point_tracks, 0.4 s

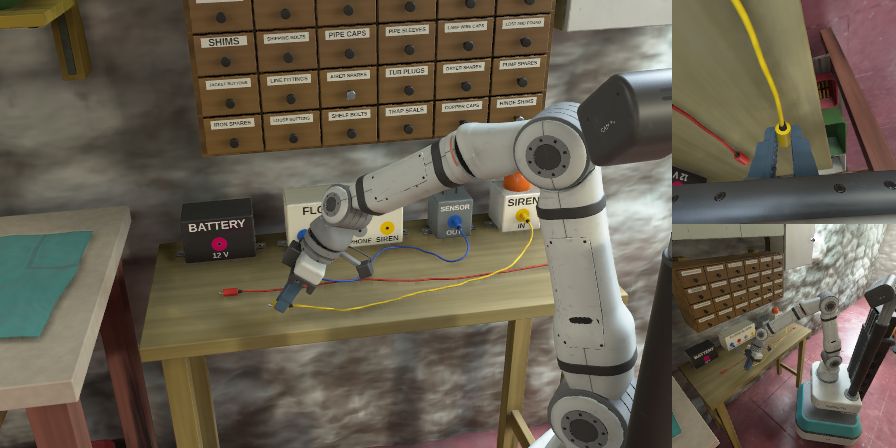R -95 139 1217, -51 75 42, -9 44 -89, 13. Base. Camera 694, -3 -90 -44
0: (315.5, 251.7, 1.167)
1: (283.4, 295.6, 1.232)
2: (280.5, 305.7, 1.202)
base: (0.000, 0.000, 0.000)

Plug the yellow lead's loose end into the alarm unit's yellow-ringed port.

0: (339.2, 227.4, 1.168)
1: (309.8, 269.1, 1.244)
2: (305.2, 274.5, 1.227)
